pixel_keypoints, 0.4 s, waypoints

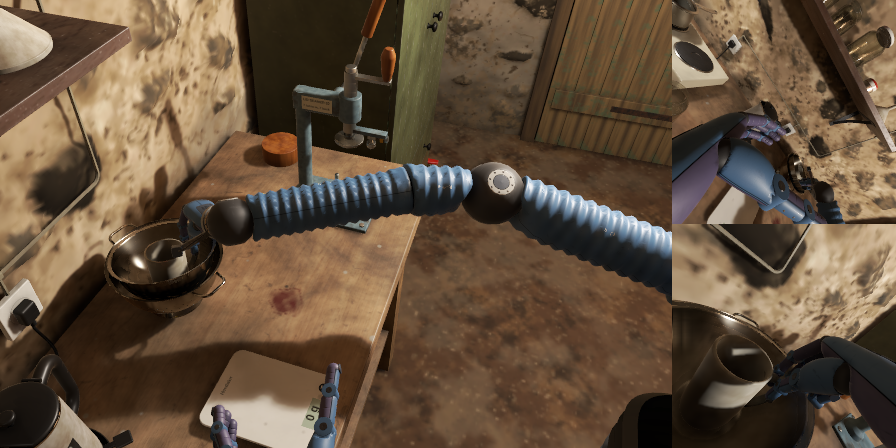R -304 47 1222, -28 59 76, -47 -78 43, 2, tips 14 33 145, 24 49 143, 3 52 142, -9 35 58. L -65 194 647, -27 -70 66, 92 -39 -5, 116, tips 15 27 139, 23 -111 142, 6 -111 142, -11 -112 137. Camera 1864, 1 -74 -68

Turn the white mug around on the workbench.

R361468489357524490354515488t507535493i492474485m502482489r500499500 L466889500t500500500
